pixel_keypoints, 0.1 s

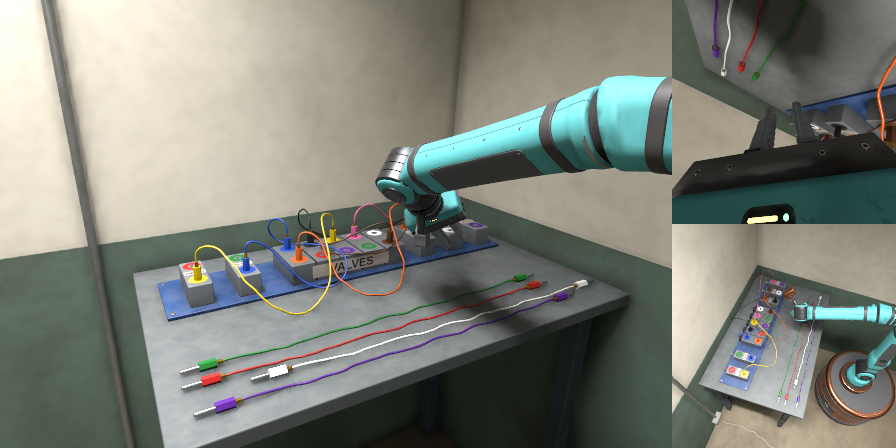R 251 31 946, 58 53 62, -82 36 45, 24. Base. Camera 452, 0 -95 -32

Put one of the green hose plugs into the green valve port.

R626477524661522512641524522 B500500500
